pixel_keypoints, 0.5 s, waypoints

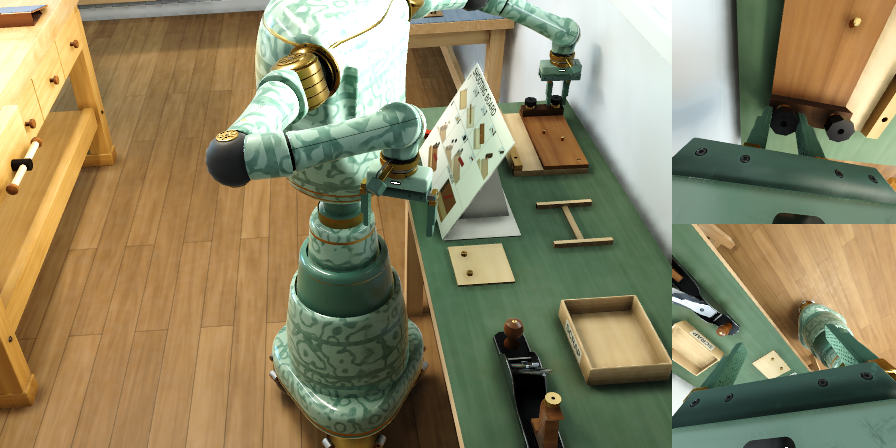R 116 -1 1439, 3 80 60, -95 -17 28, 110. L 648 -365 2274, 4 80 60, -100 2 5, 32. Base. Camera 1157, -4 -80 -59

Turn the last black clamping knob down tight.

R562417500 L722258500713314501720315499 B500500500
